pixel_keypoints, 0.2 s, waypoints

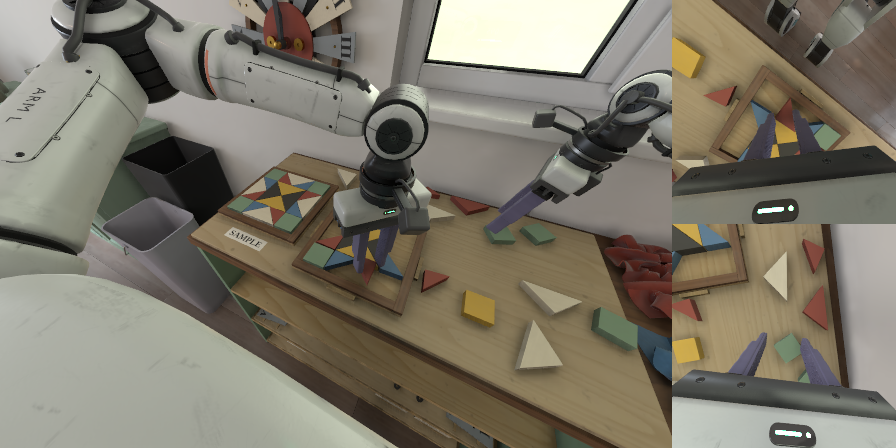R 367 -13 497, -16 56 81, 70 -51 49, 63. L 63 71 424, -1 69 73, -95 22 -22, 33. Base. Head 27 46. Camera 424, 0 -69 -72

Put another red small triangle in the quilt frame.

R742437490674501513694480492 L545490500524562502547552498 B500500500 E505497
